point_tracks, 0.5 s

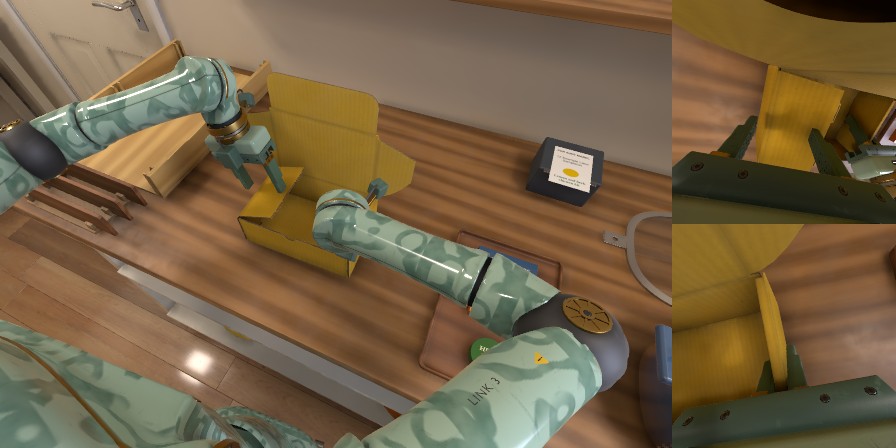R 50 35 686, 20 18 96, 92 31 -25, 9. L -143 -79 675, 27 64 72, 88 14 -45, 72. Base. Camera 605, -3 -58 -81
0: (350.6, 231.0, 0.571)
1: (353.4, 238.1, 0.690)
2: (367.0, 242.9, 0.682)
10: (232.6, 132.0, 0.588)
11: (281.1, 184.7, 0.654)
12: (244.4, 180.9, 0.695)
base: (0.000, 0.000, 0.000)

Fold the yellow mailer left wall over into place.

0: (350.2, 230.8, 0.570)
1: (355.4, 238.6, 0.688)
2: (364.7, 241.9, 0.683)
10: (246.3, 161.5, 0.620)
11: (284.1, 204.8, 0.704)
12: (255.6, 198.0, 0.731)
